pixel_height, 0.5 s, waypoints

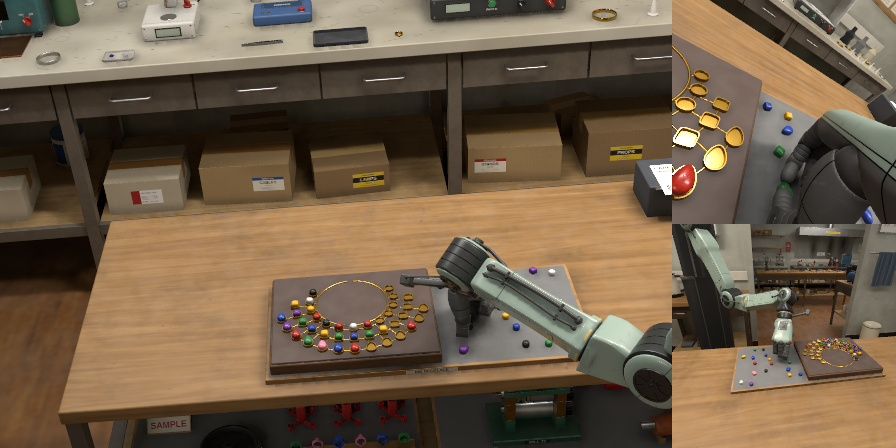R 150 1202 1440, 0 100 0, 31 0 95, 1, tips 22 40 129, 24 69 131, 8 52 90, -13 48 79. Camera 1216, -4 56 83, 100 7 0

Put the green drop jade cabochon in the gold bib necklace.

R460320029500480500499t501510495i502491495m500499492r500500494
